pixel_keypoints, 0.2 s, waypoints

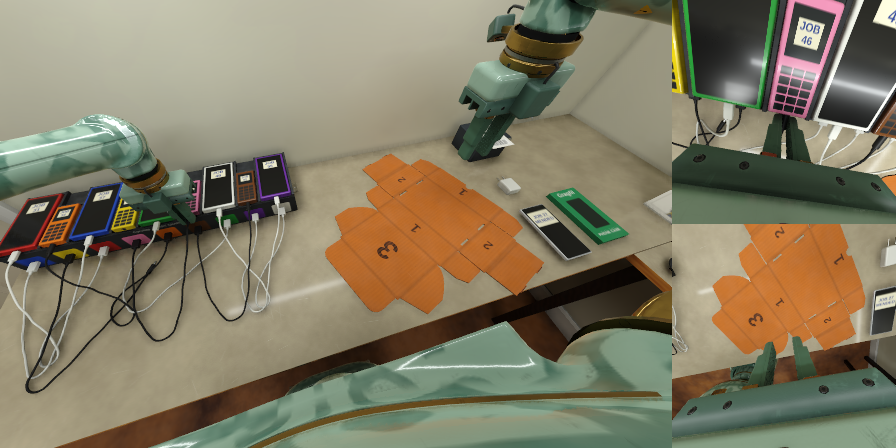R 230 -124 369, 0 56 83, 96 -23 16, 25. L -355 -14 532, 0 56 83, 96 -23 15, 8. Base. Camera 1268, 0 -56 -83

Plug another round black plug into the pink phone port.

R685261511625389507648382507 L317436500355486502347489505 B500500500
